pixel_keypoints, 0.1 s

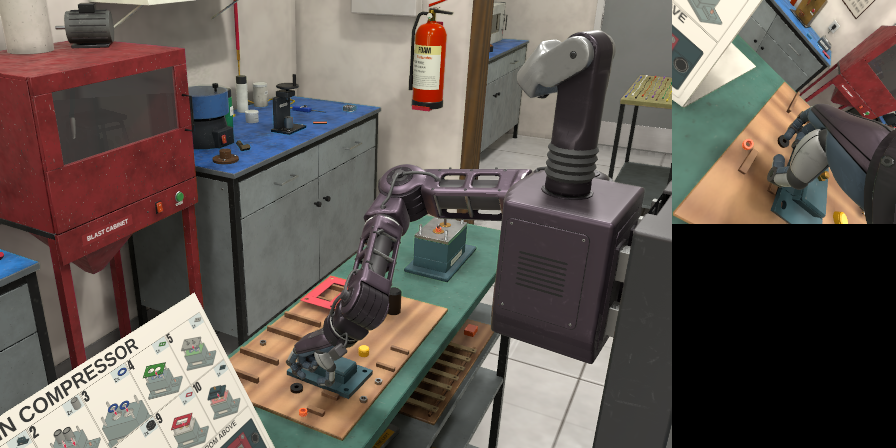R -43 281 1177, 1 92 39, -87 -19 46, 14, tips 14 21 91, 15 58 91, 5 36 62, -8 34 55, -18 33 50. Base. Camera 775, 0 -92 -39

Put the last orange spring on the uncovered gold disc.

R466662481477755480458744483t500500500i500500500m500500499r500500500l500500499 B500500500
